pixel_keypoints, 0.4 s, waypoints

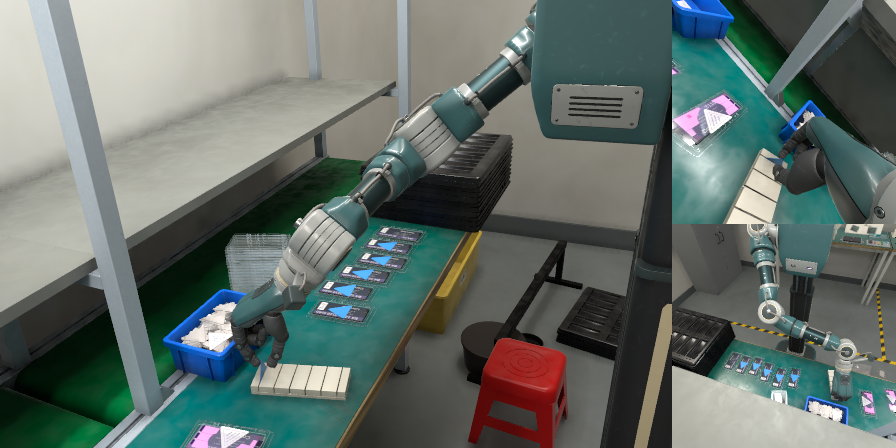R -111 207 890, 7 90 42, -98 -1 18, 2, tips 15 34 123, 16 59 124, 6 43 73, -9 40 65, -21 39 59. Base. Camera 598, -6 -91 -42

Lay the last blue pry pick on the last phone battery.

R416599501431700501420699500t500502502i501496501m500500502r500500500l500500500 B500500500
